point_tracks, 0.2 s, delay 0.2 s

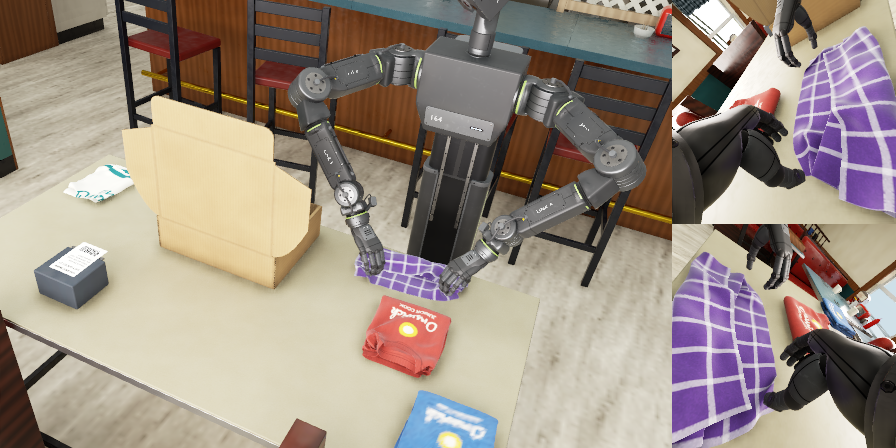R 93 108 1578, -4 82 57, 57 49 -66, 48, tips 12 9 104, 17 70 105, 3 70 105, -10 70 102, -23 72 92. L 308 160 1538, -14 80 59, 93 -10 35, 51, tips 12 -8 104, 17 -71 105, 3 -71 106, -11 -71 102, -24 -73 92. Base. Camera 1031, 9 -81 -58
0: (373.1, 226.6, 1.510)
1: (361.9, 256.6, 1.601)
2: (377.4, 270.1, 1.556)
3: (0.012, 0.009, 0.104)
4: (0.017, 0.070, 0.105)
5: (0.003, 0.070, 0.105)
6: (-0.010, 0.070, 0.102)
7: (-0.023, 0.072, 0.092)
10: (465.0, 248.7, 1.467)
11: (464.3, 282.3, 1.550)
12: (441.1, 286.0, 1.525)
13: (0.012, -0.008, 0.104)
14: (0.017, -0.071, 0.105)
15: (0.003, -0.071, 0.106)
16: (-0.011, -0.071, 0.102)
17: (-0.024, -0.073, 0.092)
base: (0.000, 0.000, 0.000)

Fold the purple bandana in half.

0: (373.3, 228.0, 1.510)
1: (359.3, 259.3, 1.594)
2: (379.9, 270.0, 1.560)
3: (0.012, 0.009, 0.105)
5: (0.002, 0.070, 0.106)
7: (-0.024, 0.071, 0.092)
10: (463.7, 250.2, 1.469)
11: (464.7, 286.1, 1.544)
12: (438.9, 285.2, 1.534)
13: (0.013, -0.008, 0.104)
17: (-0.023, -0.072, 0.092)
